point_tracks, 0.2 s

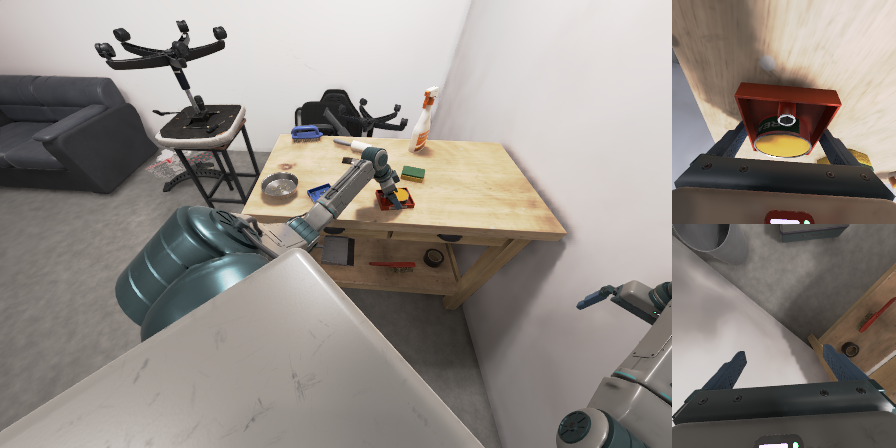R 667 240 540, 0 65 76, -64 -58 50, 110. L 231 -107 884, 50 53 69, -11 -75 65, 100. Camera 623, 0 -65 -76
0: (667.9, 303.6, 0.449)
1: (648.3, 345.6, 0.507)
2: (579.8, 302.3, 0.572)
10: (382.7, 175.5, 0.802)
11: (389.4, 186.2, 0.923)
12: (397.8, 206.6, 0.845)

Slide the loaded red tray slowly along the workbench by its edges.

0: (668.0, 303.7, 0.449)
1: (648.3, 345.7, 0.507)
2: (579.9, 302.3, 0.572)
10: (388.0, 176.0, 0.799)
11: (394.0, 186.8, 0.920)
12: (402.7, 206.4, 0.846)
